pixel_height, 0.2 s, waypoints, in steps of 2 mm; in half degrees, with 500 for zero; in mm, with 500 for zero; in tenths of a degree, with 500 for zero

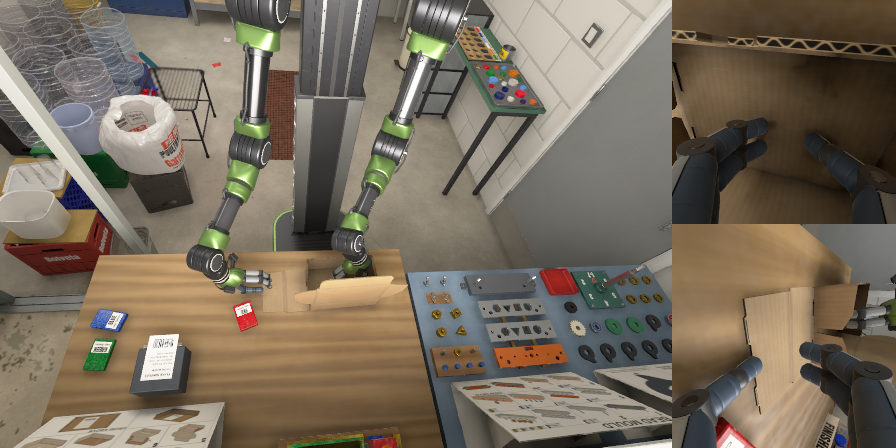R -115 1014 423, 82 57 8, 56 -82 12, 35, tips 0 -30 146, 12 23 146, -12 23 147. L 158 1027 451, -19 97 -17, 97 21 11, 34, tips 0 28 146, 12 -23 147, -12 -23 147. Base. Camera 1853, 10 82 56, 99 -12 0

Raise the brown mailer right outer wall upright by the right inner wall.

R265283426500500499486t500505499i500500500m500500500 L344284406500501503508t500508503i500500499m500500500 B500500500
